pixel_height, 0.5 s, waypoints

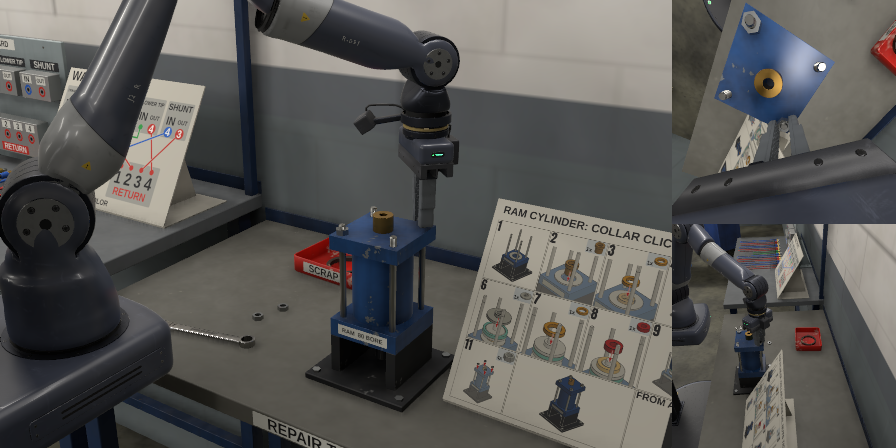R 119 417 1102, 0 100 0, -20 0 98, 16. Base. Camera 665, -1 36 93, 100 2 0

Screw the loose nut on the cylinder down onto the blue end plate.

R422215248500622500495 B500500500
